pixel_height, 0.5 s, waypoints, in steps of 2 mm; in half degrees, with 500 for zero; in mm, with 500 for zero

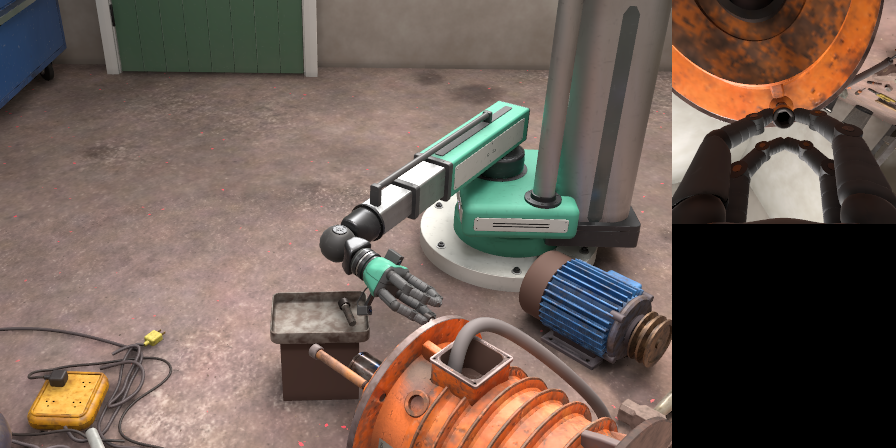R 164 876 1162, 68 14 -72, 57 51 64, 17, tips 19 -16 146, 18 17 146, -18 5 143, -18 -5 143. Camera 1184, 0 51 86, 100 1 0

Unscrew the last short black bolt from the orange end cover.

R431314146424480589485t499522489i500467483m500476485r500524485
